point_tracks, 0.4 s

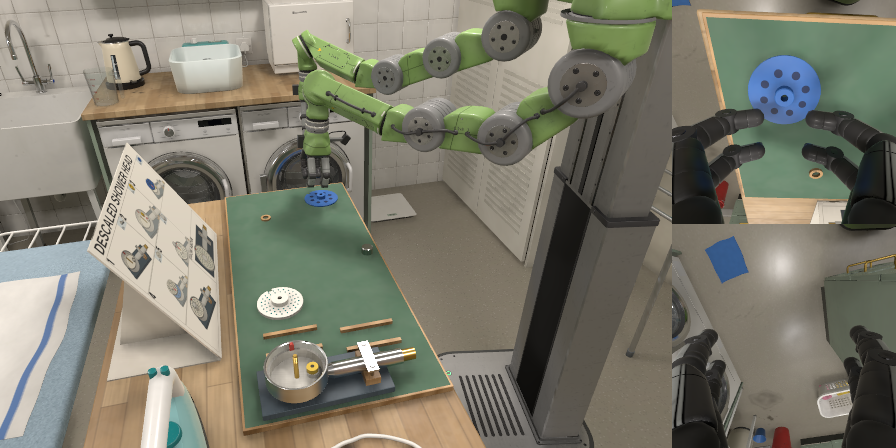R -84 -332 1621, 3 85 52, 3 52 -85, 126, tips 18 -74 147, 18 74 147, -18 74 147, -18 -74 147. L -60 -110 1303, -8 86 50, 24 50 -83, 36, tips 18 26 130, 18 -26 131, -18 -26 131, -18 26 131. Base. Camera 653, -2 -85 -53
0: (308.0, 87.9, 1.559)
1: (310.3, 116.3, 1.684)
2: (309.6, 131.6, 1.559)
3: (0.018, -0.074, 0.147)
4: (0.018, 0.074, 0.147)
5: (-0.018, 0.074, 0.147)
6: (-0.018, -0.074, 0.147)
10: (315.2, 139.6, 1.243)
11: (314.8, 186.5, 1.279)
12: (310.6, 177.5, 1.326)
13: (0.018, 0.026, 0.130)
14: (0.018, -0.026, 0.131)
15: (-0.018, -0.026, 0.131)
16: (-0.018, 0.026, 0.131)
base: (0.000, 0.000, 0.000)

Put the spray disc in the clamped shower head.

0: (308.0, 87.9, 1.559)
1: (310.4, 116.4, 1.684)
2: (309.6, 131.6, 1.559)
10: (315.5, 147.2, 1.253)
11: (315.1, 193.5, 1.290)
12: (310.9, 184.4, 1.336)
16: (-0.018, 0.025, 0.131)
